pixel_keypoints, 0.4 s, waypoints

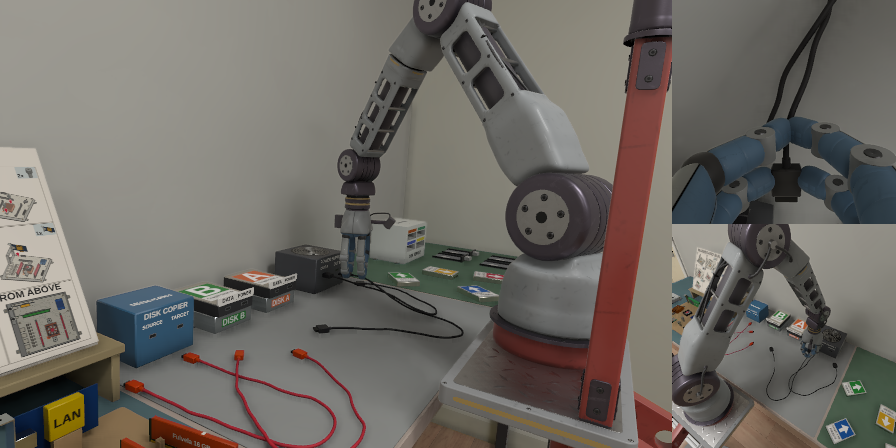R 46 113 1090, -3 99 14, -23 13 -96, 0, tips 18 -1 146, 18 8 148, -18 17 146, -18 -14 146. Base. Camera 346, 6 -99 -15

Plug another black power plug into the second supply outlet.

R520491579521560575517561578t500526482i500459471m500464479r500536478 B500500500
